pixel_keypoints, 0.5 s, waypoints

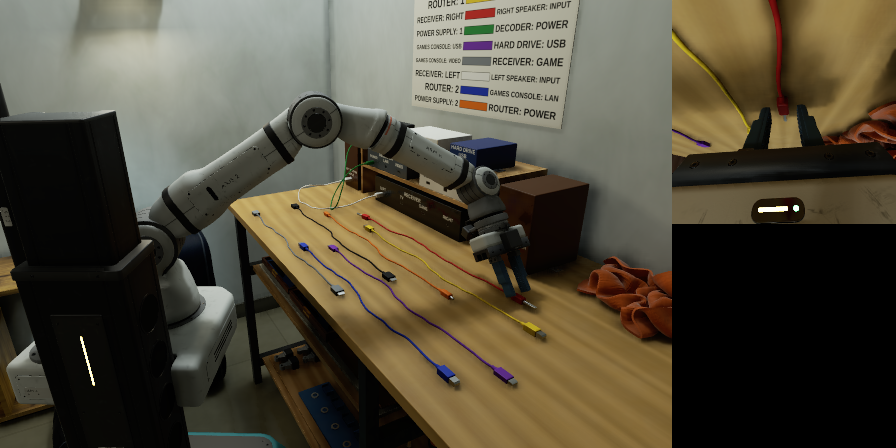R 364 130 926, 30 94 -19, 89 -20 42, 31. Base. Camera 491, -3 -93 -36

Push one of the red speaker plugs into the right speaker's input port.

R657516503674601510681598496 B500500500
